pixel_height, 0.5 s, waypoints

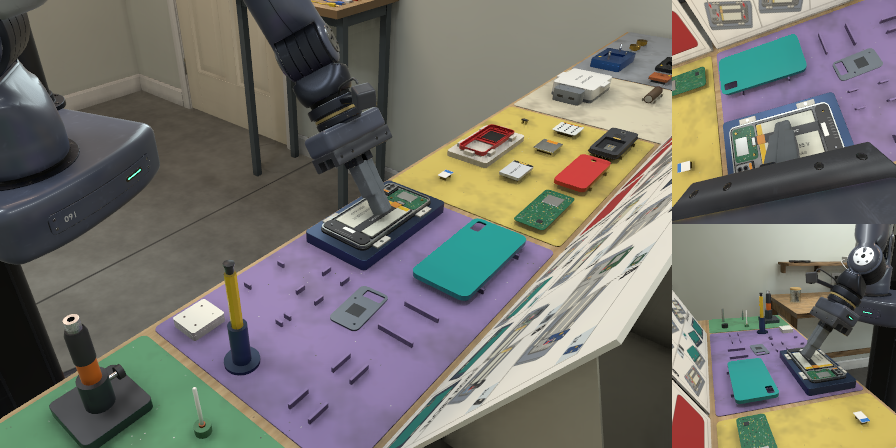R 55 406 662, 42 82 -37, -66 0 -75, 0. Base. Camera 449, -1 55 83, 100 1 0

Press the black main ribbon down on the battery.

R379207038500500500501 B500500500
